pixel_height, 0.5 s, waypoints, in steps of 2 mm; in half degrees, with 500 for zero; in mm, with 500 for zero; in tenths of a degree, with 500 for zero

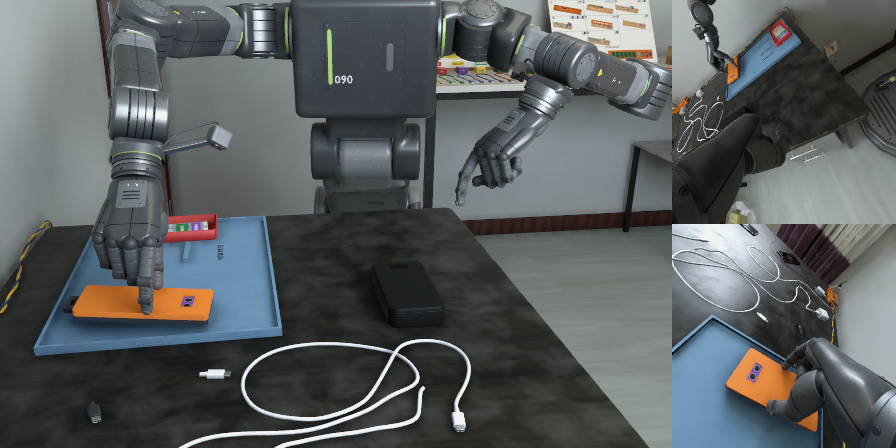R -229 370 766, 0 100 0, 6 0 -100, 34, tips 15 12 125, 15 77 125, 6 45 63, -10 42 56, -22 42 51. L 253 340 1038, 11 99 3, 96 -11 27, 0, tips 33 -77 94, 29 -110 121, 6 -41 64, -10 -37 59, -22 -37 55. Base. Camera 1161, 0 35 94, 100 1 0

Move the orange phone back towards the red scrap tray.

R152301389499500501485t502530494i503473493m500500500r500500501l501499501 L500194410500500500500t500500500i500500500m500500500r500500501l500500500 B500500500
